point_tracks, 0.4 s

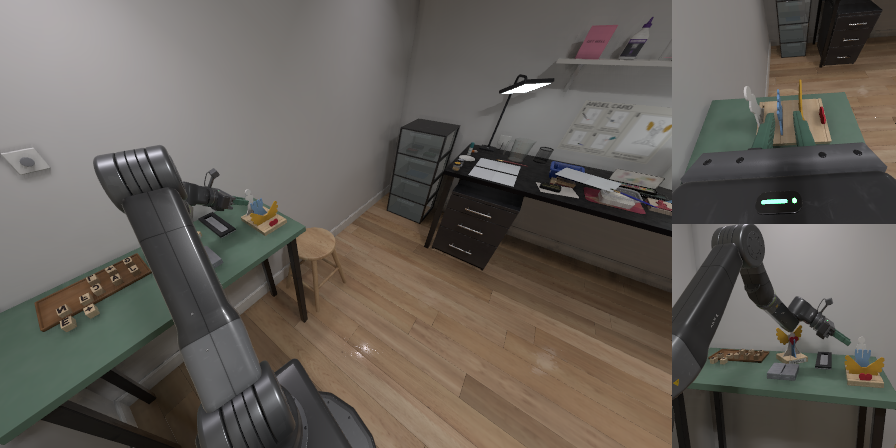R -376 -92 903, 51 3 86, 79 37 -48, 26. Base. Camera 1425, 0 -78 -62
0: (212.6, 196.4, 0.799)
1: (238.4, 198.4, 0.914)
2: (245.2, 202.1, 0.892)
base: (0.000, 0.000, 0.000)

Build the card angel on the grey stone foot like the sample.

0: (218.8, 195.0, 0.834)
1: (243.2, 197.8, 0.948)
2: (249.6, 201.5, 0.925)
